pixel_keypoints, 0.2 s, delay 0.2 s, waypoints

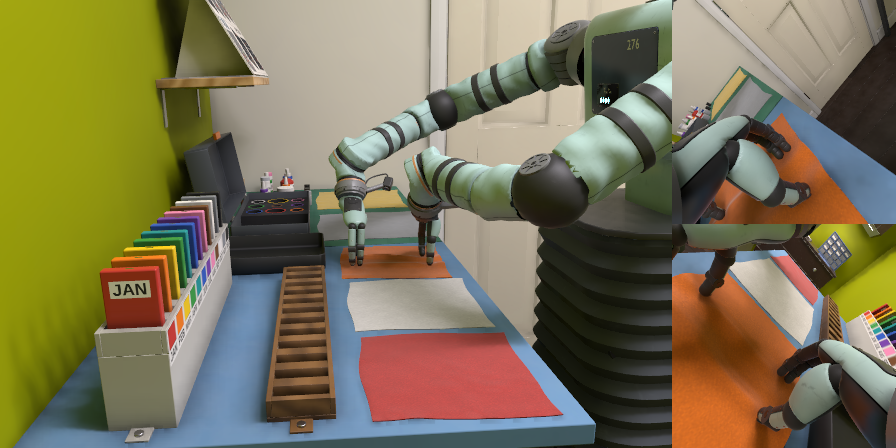R 42 62 1088, 3 97 25, -6 25 -97, 42, tips 13 12 105, 17 66 106, 4 66 105. L 179 60 1078, 2 97 25, -5 25 -97, 42, tips 13 -12 104, 18 -66 105, 4 -67 105. Base. Camera 345, -3 -97 -25

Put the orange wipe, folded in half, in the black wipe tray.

R520459500521540503521556498t500500500i500500500m500500500 L592457500593555497589539503t500500500i500501500m500501500 B500500500
